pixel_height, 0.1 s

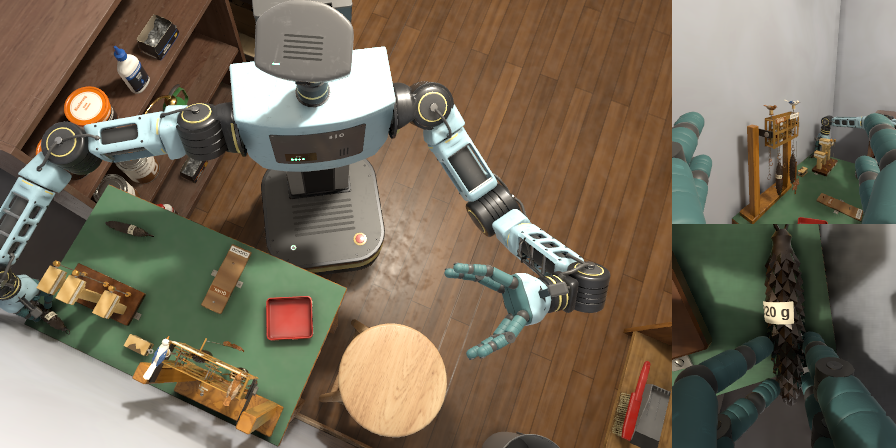R -724 1213 153, -8 98 -16, -60 -17 -78, 20, tips 19 -15 132, 19 21 141, -19 22 141, -19 -11 131. L 210 799 93, -96 -18 -20, -20 0 98, 112, tips 19 66 131, 19 -66 131, -19 -66 131, -19 66 131. Base. Camera 1237, 0 96 28, 100 0 0

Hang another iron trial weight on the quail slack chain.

R035303023499500500509t501480504i500490499m500499500r500501499 L467309438 B500500500
